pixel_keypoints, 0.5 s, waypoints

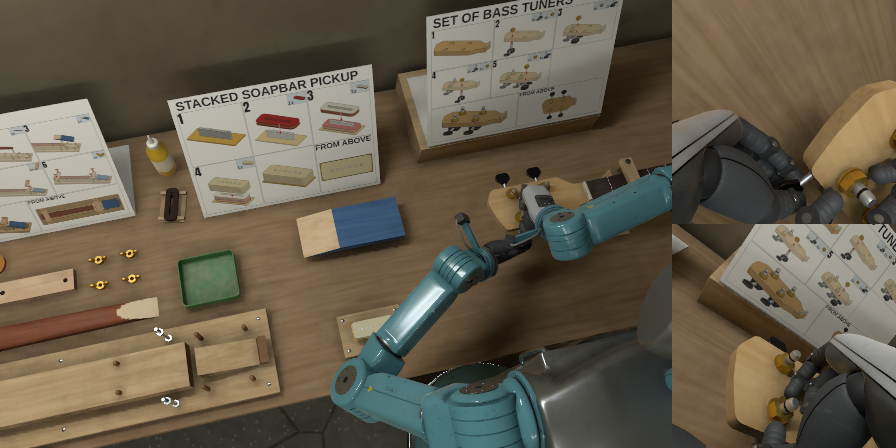R 380 -12 1206, 0 35 94, 7 -93 35, 15, tips 17 26 107, 17 69 108, 7 43 67. L 385 39 1208, 92 -33 20, 9 -33 -94, 0, tips 16 -39 124, 25 -55 125, 6 -54 125. Base. Camera 1273, 0 -36 -93

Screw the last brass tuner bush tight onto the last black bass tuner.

R702453499687497500679479498t500501500i500500499m500500506 L634556500688525498682530502t500487496i497510496m500504498
